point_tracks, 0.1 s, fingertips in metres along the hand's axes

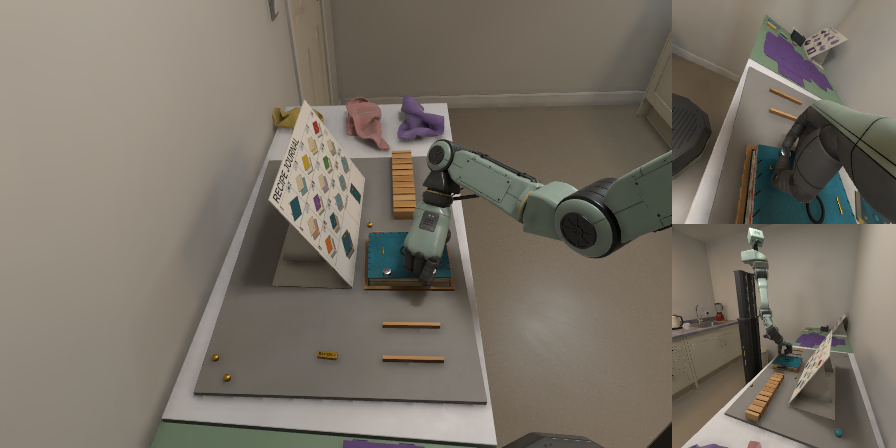R 211 114 1002, 7 76 65, -47 60 -65, 5, tips 22 38 128, 24 71 130, 8 52 88, -13 49 79. Base. Camera 817, -8 -74 -67
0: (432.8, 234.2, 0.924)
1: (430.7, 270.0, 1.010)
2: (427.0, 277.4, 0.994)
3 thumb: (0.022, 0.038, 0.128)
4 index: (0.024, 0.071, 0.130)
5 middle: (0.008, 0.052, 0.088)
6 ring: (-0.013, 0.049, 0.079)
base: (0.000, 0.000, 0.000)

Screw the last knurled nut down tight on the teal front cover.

0: (432.7, 234.1, 0.924)
1: (430.3, 270.6, 1.009)
2: (427.3, 276.5, 0.996)
3 thumb: (0.022, 0.043, 0.125)
4 index: (0.025, 0.065, 0.127)
5 middle: (0.008, 0.052, 0.084)
6 ring: (-0.013, 0.049, 0.075)
